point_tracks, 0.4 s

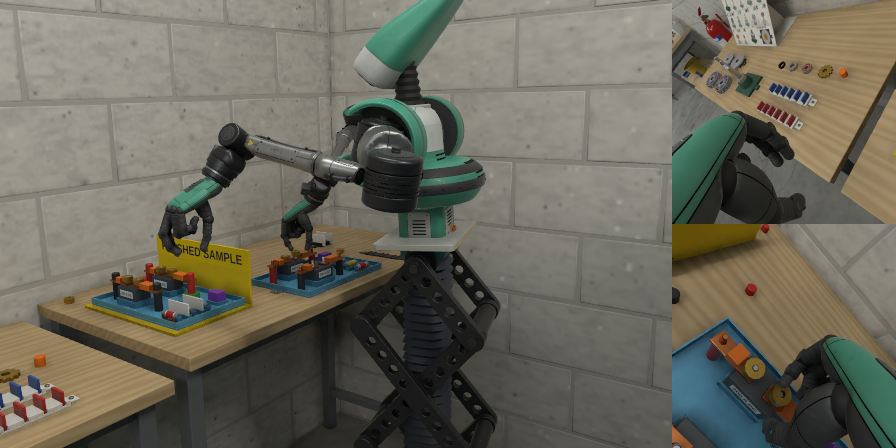R -104 62 1749, 11 98 16, -91 3 41, 21, tips 15 21 124, 16 71 125, 6 44 74, -10 40 66, -21 39 60. L -281 43 1211, 3 98 20, 92 -11 37, 36, tips 15 -21 125, 23 -72 126, 7 -72 126, -10 -40 66, -22 -39 59. Base. Camera 502, -3 -98 -20
0: (292.5, 202.7, 1.729)
1: (304.1, 245.2, 1.740)
2: (291.0, 245.4, 1.757)
3: (0.015, 0.021, 0.124)
4: (0.016, 0.071, 0.125)
5: (0.006, 0.044, 0.074)
6: (-0.010, 0.040, 0.066)
7: (-0.021, 0.039, 0.060)
10: (183.9, 183.6, 1.187)
11: (203.4, 243.8, 1.221)
12: (174.0, 247.2, 1.201)
13: (0.015, -0.021, 0.125)
14: (0.023, -0.072, 0.126)
15: (0.007, -0.072, 0.126)
16: (-0.010, -0.040, 0.066)
17: (-0.022, -0.039, 0.059)
base: (0.000, 0.000, 0.000)

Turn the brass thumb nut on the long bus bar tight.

0: (295.3, 203.6, 1.731)
1: (298.2, 247.8, 1.723)
2: (296.4, 245.8, 1.764)
4: (0.014, 0.073, 0.126)
6: (-0.010, 0.041, 0.065)
10: (183.6, 183.6, 1.188)
11: (203.1, 243.6, 1.223)
12: (173.8, 247.1, 1.202)
15: (0.007, -0.073, 0.126)
16: (-0.010, -0.040, 0.065)
17: (-0.022, -0.039, 0.060)
